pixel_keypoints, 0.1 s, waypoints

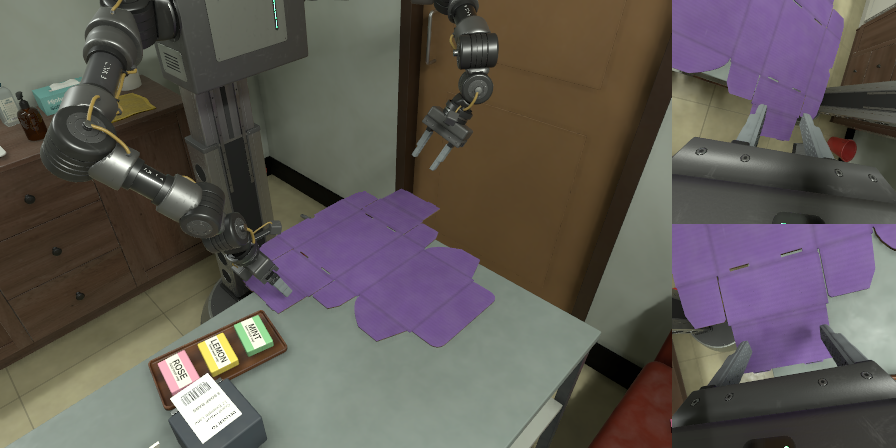R -147 129 1144, 36 54 76, 66 43 -61, 96. L 227 -165 1243, -48 76 45, -71 -63 31, 48. Base. Camera 1609, -5 -79 -61

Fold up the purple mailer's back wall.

R411543500422563500451600500 L629361506585398493602426501 B500500501
